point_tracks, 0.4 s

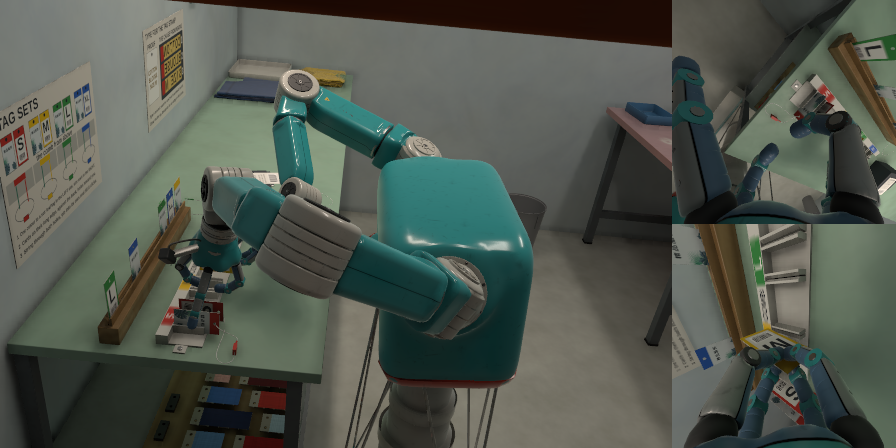R -226 74 1348, -71 60 36, 41 78 -47, 0, tips 0 -7 122, 7 0 123, 0 7 123, -7 0 123. L -219 109 1058, -27 75 60, -96 -28 -8, 22, tips 0 18 111, 96 0 109, 0 -18 111, -92 0 112. Base. Camera 788, 8 -88 -46
0: (268.2, 224.0, 1.304)
1: (229.3, 253.3, 1.353)
2: (232.5, 260.8, 1.343)
3: (0.000, -0.007, 0.122)
4: (0.007, 0.000, 0.123)
5: (0.000, 0.007, 0.123)
6: (-0.007, 0.000, 0.123)
10: (217.3, 234.7, 0.986)
11: (194.5, 283.6, 1.056)
12: (218.3, 290.2, 1.060)
13: (0.000, 0.018, 0.111)
14: (0.096, 0.000, 0.109)
15: (0.000, -0.018, 0.111)
16: (-0.092, 0.000, 0.112)
base: (0.000, 0.000, 0.000)

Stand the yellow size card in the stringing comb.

0: (274.4, 229.9, 1.308)
1: (232.8, 256.4, 1.353)
2: (236.1, 264.2, 1.345)
3: (0.000, 0.003, 0.116)
4: (-0.010, 0.000, 0.113)
5: (0.000, -0.011, 0.112)
6: (0.011, 0.000, 0.112)
10: (217.2, 234.6, 0.986)
11: (194.3, 283.5, 1.057)
12: (218.3, 290.1, 1.060)
14: (0.095, 0.000, 0.109)
15: (0.000, -0.017, 0.111)
16: (-0.096, 0.000, 0.108)
